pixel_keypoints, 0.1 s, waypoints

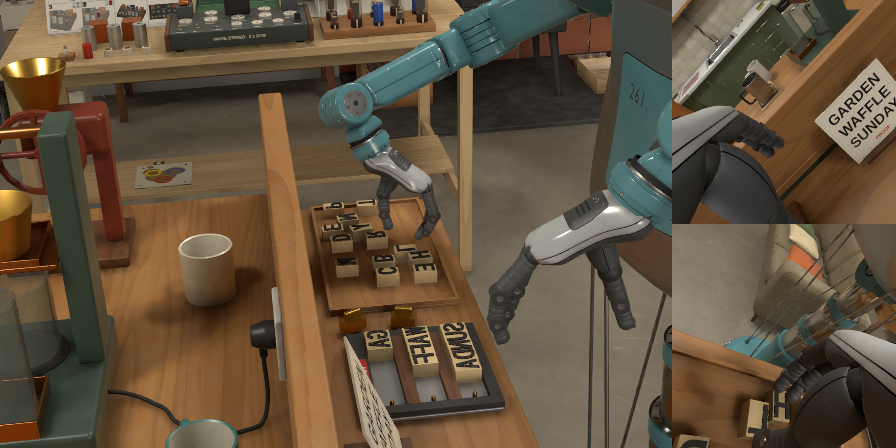R 112 2 1753, -3 88 47, 94 19 -29, 40, tips 15 20 124, 21 74 126, 4 75 125. L 214 91 1012, 5 90 44, 100 -5 0, 96, tips 15 12 123, 21 -106 124, 4 -106 125. Base. Camera 853, -5 -90 -44

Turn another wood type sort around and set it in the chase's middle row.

R570403502548500499587506503t500501500i500500500m500500500 L730471500 B500500500
